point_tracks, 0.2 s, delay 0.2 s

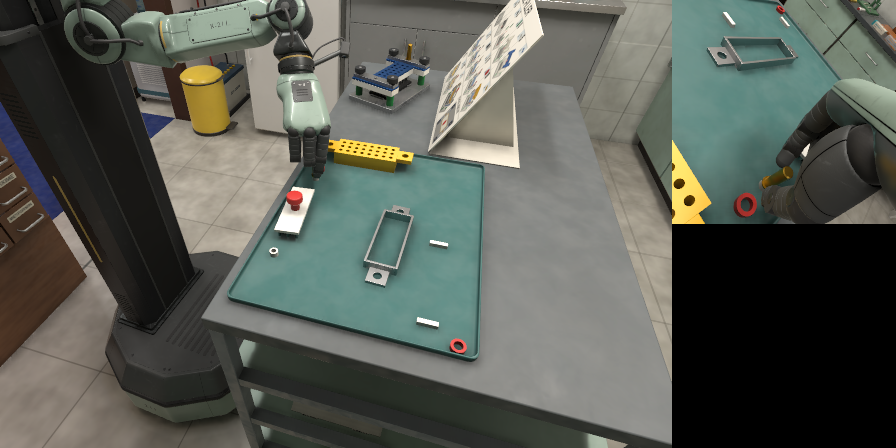R -41 -117 790, -1 74 67, 18 66 -73, 11, tips 20 35 149, 21 78 150, 8 53 89, -13 48 80. Camera 1370, 1 -74 -68
0: (312.2, 104.8, 0.709)
1: (313.0, 158.2, 0.801)
2: (315.2, 167.1, 0.778)
3: (0.020, 0.035, 0.149)
4: (0.021, 0.078, 0.150)
5: (0.008, 0.053, 0.089)
6: (-0.013, 0.048, 0.080)

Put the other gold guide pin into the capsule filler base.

0: (312.3, 104.8, 0.709)
1: (313.4, 159.2, 0.798)
2: (315.1, 166.1, 0.781)
3: (0.020, 0.040, 0.149)
4: (0.021, 0.074, 0.150)
5: (0.008, 0.052, 0.090)
